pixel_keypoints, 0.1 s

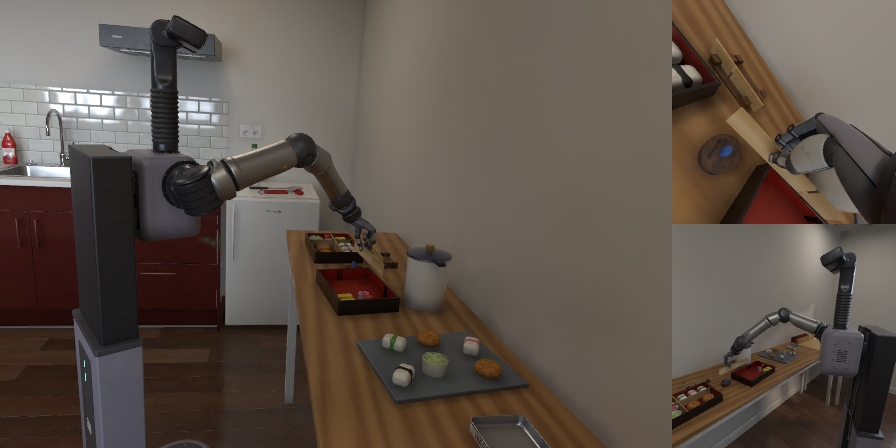R 91 79 1560, -7 97 25, 96 -1 29, 0, tips 13 34 105, 21 45 105, 5 46 105, -8 36 48. Base. Camera 557, 7 -97 -25

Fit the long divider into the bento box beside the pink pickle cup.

R529482500t501514495i498492497m500494496r500499501 B452478499
